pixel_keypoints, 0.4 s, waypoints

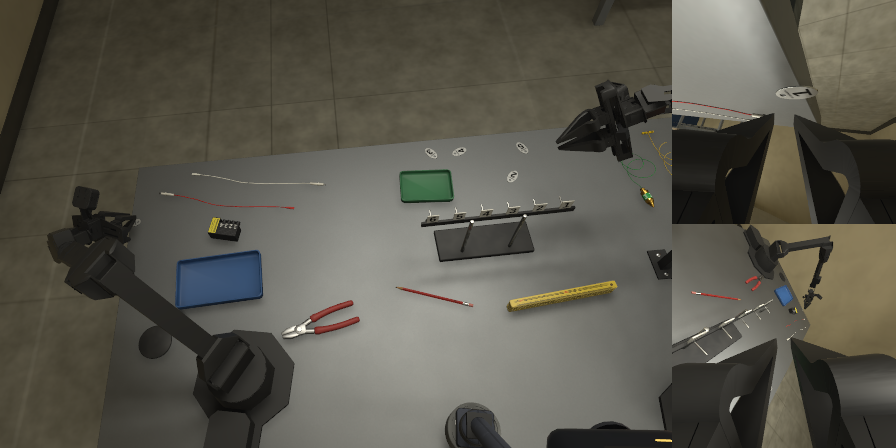R 423 -152 947, -88 34 34, -47 -73 -49, 12. L -513 -18 1263, 39 -35 86, -92 -21 33, 18. Camera 1094, -7 -48 -87

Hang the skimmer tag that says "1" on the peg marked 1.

R792337500727389502721364499 L266516505295488506307496509
